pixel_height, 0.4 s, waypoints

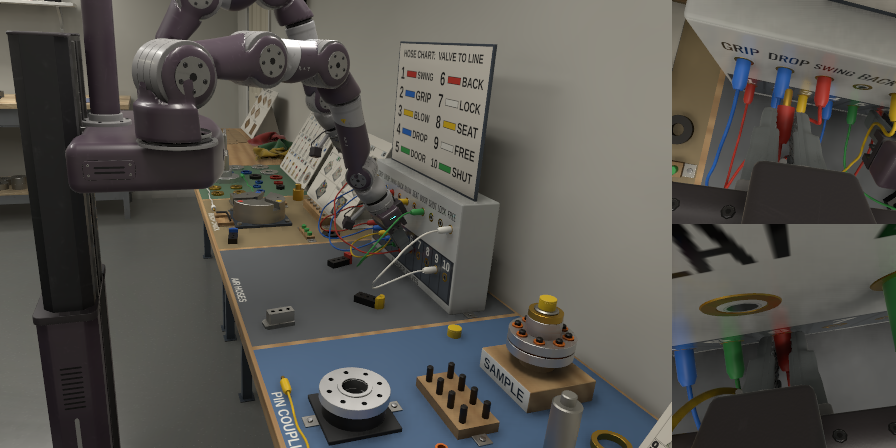R 187 465 1259, 52 84 17, 32 -1 -95, 14. L 92 318 1403, 54 82 19, 34 -1 -94, 14. Base. Camera 550, 1 31 95, 100 -4 0

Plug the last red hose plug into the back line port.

R403246084500500501516 L365171232500500500487 B500499500
